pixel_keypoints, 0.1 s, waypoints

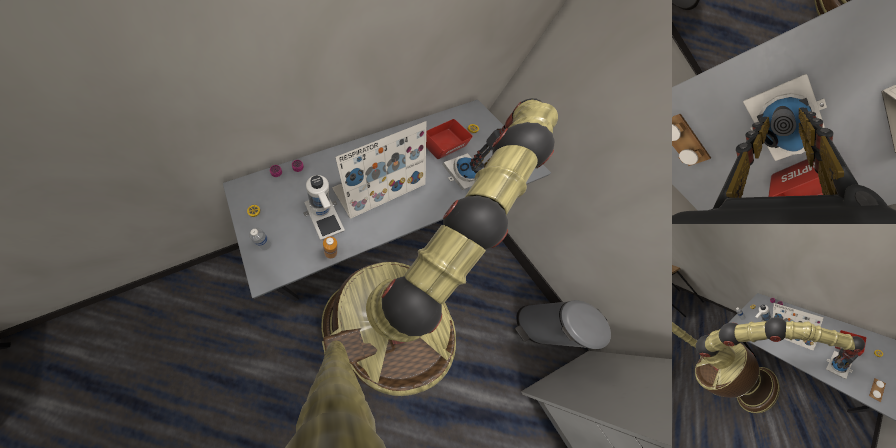R 666 -276 1031, 0 41 91, -100 4 -2, 48. Base. Camera 936, 0 -41 -91

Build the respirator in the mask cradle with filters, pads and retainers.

R660381500648405506636414495 B500501500
